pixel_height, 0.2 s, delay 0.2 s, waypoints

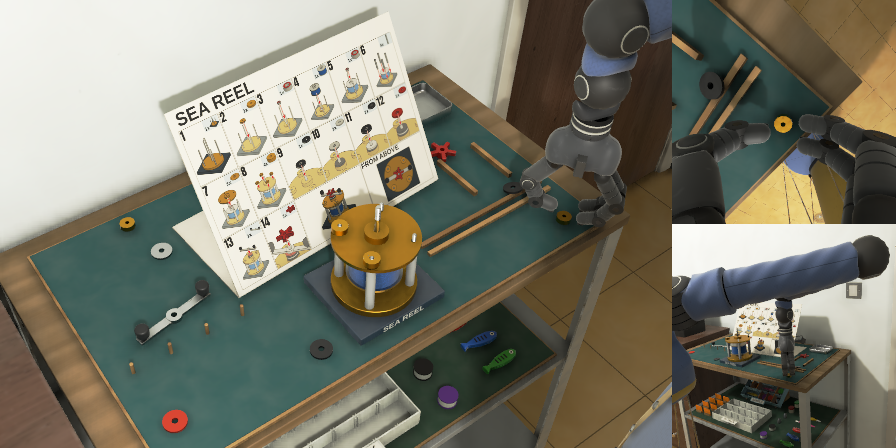R 387 1006 1001, 0 100 0, 95 0 -32, 32, tips 0 -28 158, 15 27 160, -15 27 160. Base. Camera 1039, 1 72 69, 100 -1 0

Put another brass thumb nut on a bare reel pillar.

R563214023500500500501t500499500i500500500m500500500 B500500500
